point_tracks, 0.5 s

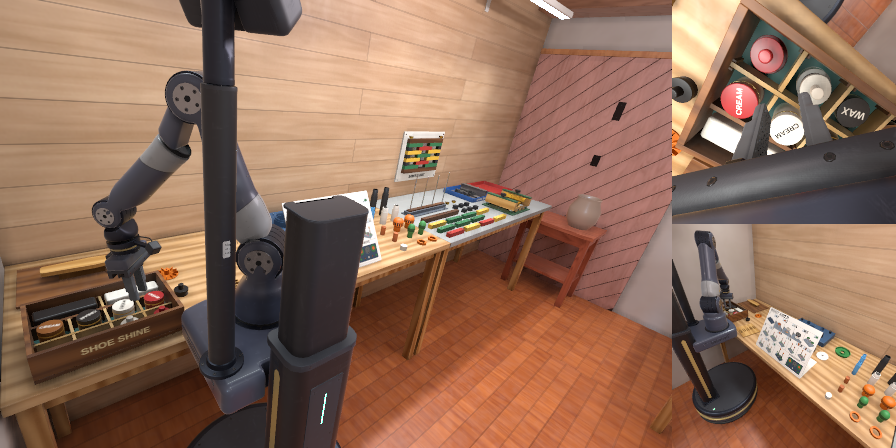R -510 173 880, 1 92 40, 4 40 -92, 32. Base. Camera 688, 12 -91 -39
0: (125.3, 248.8, 0.832)
1: (141.9, 284.4, 0.904)
2: (132.2, 296.0, 0.857)
base: (0.000, 0.000, 0.000)

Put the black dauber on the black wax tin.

0: (163.8, 228.7, 0.949)
1: (172.2, 261.5, 1.021)
2: (165.7, 270.6, 0.974)
